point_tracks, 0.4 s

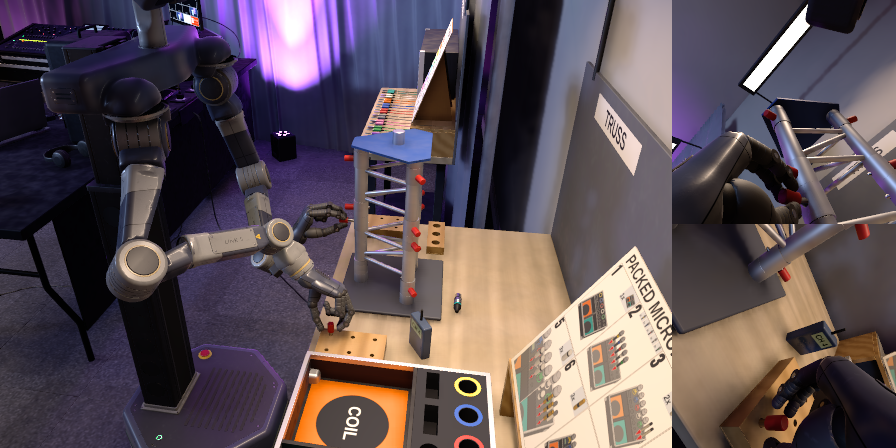R -13 225 1224, 4 99 13, 100 -5 5, 27, tips 15 26 124, 24 68 126, 6 68 125, -10 40 66, -21 39 60. L 15 -9 1383, 100 -6 -5, 7 87 48, 7, tips 16 -36 124, 24 -59 125, 6 -57 125, -10 -43 56, -22 -42 51. Base. Camera 861, -2 -87 -49
0: (326.9, 271.1, 1.209)
1: (318.8, 324.3, 1.223)
2: (339.8, 323.0, 1.226)
3: (0.015, 0.026, 0.124)
4: (0.024, 0.068, 0.126)
5: (0.006, 0.068, 0.125)
6: (-0.010, 0.040, 0.066)
7: (-0.021, 0.039, 0.060)
10: (293.6, 222.1, 1.388)
11: (341.1, 223.9, 1.389)
12: (340.4, 214.7, 1.376)
13: (0.016, -0.036, 0.124)
14: (0.024, -0.059, 0.125)
15: (0.006, -0.057, 0.125)
16: (-0.010, -0.043, 0.056)
17: (-0.022, -0.042, 0.051)
base: (0.000, 0.000, 0.000)

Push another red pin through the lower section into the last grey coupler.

0: (326.9, 271.1, 1.209)
1: (318.7, 324.2, 1.223)
2: (339.8, 323.0, 1.226)
3: (0.015, 0.025, 0.124)
4: (0.024, 0.069, 0.126)
10: (297.6, 222.2, 1.387)
11: (345.1, 222.9, 1.386)
12: (344.6, 215.9, 1.376)
13: (0.018, -0.046, 0.121)
14: (0.022, -0.052, 0.122)
15: (0.006, -0.054, 0.123)
